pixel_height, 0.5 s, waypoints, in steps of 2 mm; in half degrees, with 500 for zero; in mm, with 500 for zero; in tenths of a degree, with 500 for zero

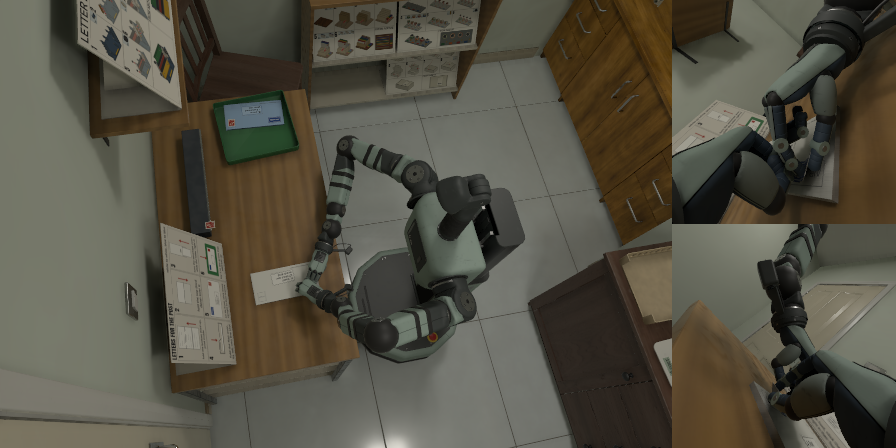R 46 1748 476, -25 71 -66, -25 -70 -67, 0, tips 13 34 104, 13 50 105, 6 37 56, -8 35 49. L 11 1753 464, -30 94 19, 77 35 -53, 0, tips 18 -37 68, 15 -39 104, 5 -37 62, -8 -33 56. Base. Camera 2589, 6 93 37, 100 -7 0

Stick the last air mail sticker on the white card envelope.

R313284421500500500507t501491501i499501500m500500499r500500500 L303288415499500499500t500499500i499495502m500501501r500500500 B500500500
